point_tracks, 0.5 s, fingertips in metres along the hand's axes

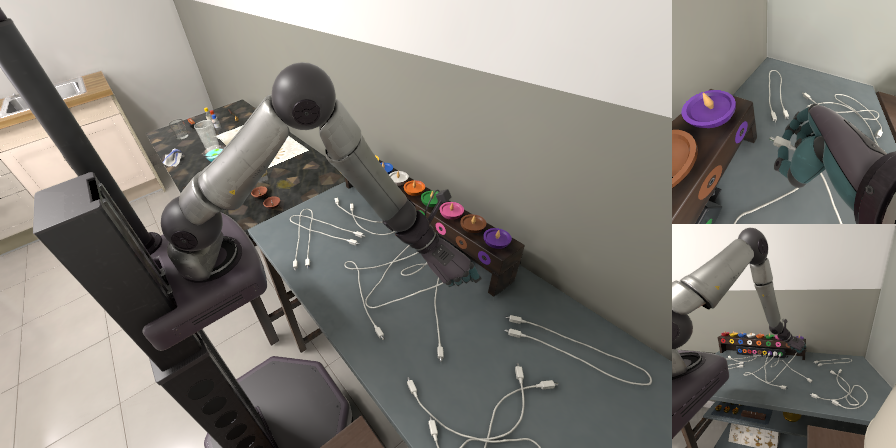R 313 121 868, 50 46 73, 53 51 -68, 2, tips 17 35 106, 19 58 108, 7 45 62, -10 43 56, -22 42 51. Base. Camera 801, -13 -75 -65
0: (450.8, 252.9, 0.780)
1: (460.3, 270.0, 0.876)
2: (467.3, 275.4, 0.861)
3 thumb: (0.017, 0.035, 0.106)
4 index: (0.019, 0.058, 0.108)
5 middle: (0.007, 0.045, 0.062)
6 ring: (-0.010, 0.043, 0.056)
7 little: (-0.022, 0.042, 0.051)
base: (0.000, 0.000, 0.000)

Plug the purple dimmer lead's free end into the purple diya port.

0: (459.7, 248.0, 0.794)
1: (468.0, 265.5, 0.889)
2: (474.5, 270.2, 0.875)
3 thumb: (0.021, 0.058, 0.090)
4 index: (0.023, 0.035, 0.091)
5 middle: (0.007, 0.044, 0.063)
6 ring: (-0.010, 0.044, 0.056)
